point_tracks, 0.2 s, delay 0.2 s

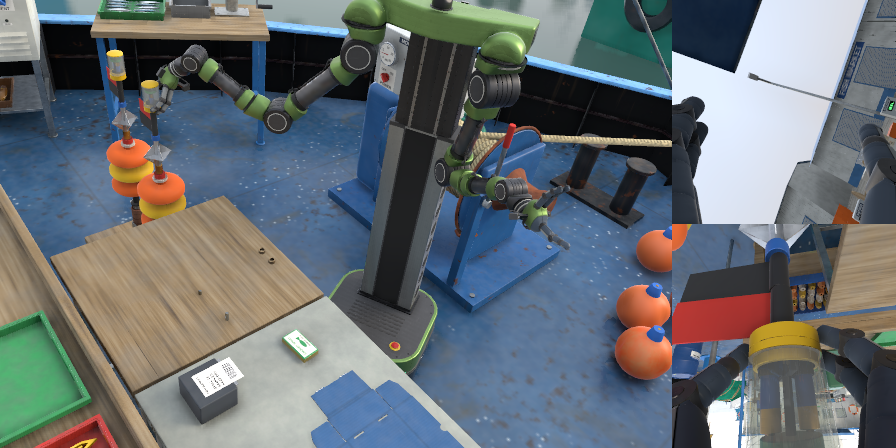R -650 -420 2048, -57 80 17, 59 55 -59, 50, tips 0 -34 145, 12 35 147, -12 33 147. L 597 -17 1521, 30 5 -95, 10 99 9, 126, tips 0 75 145, 12 -74 147, -12 -74 147. Base. Camera 2178, 10 -77 -63
0: (169.0, 75.6, 2.028)
1: (147.4, 100.2, 2.069)
2: (155.4, 108.6, 2.027)
3: (0.000, -0.034, 0.145)
4: (0.012, 0.035, 0.147)
5: (-0.012, 0.033, 0.147)
10: (533.5, 214.6, 1.635)
11: (564.0, 243.9, 1.528)
12: (560.5, 188.7, 1.515)
13: (0.000, 0.075, 0.145)
14: (0.012, -0.074, 0.147)
15: (-0.012, -0.074, 0.147)
base: (0.000, 0.000, 0.000)

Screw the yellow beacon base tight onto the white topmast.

0: (166.5, 85.4, 1.967)
1: (156.1, 101.4, 2.066)
2: (145.9, 107.3, 2.025)
3: (0.000, -0.022, 0.143)
4: (0.012, 0.025, 0.145)
5: (-0.012, 0.025, 0.145)
10: (533.2, 214.4, 1.635)
11: (563.7, 243.6, 1.527)
12: (560.1, 188.4, 1.515)
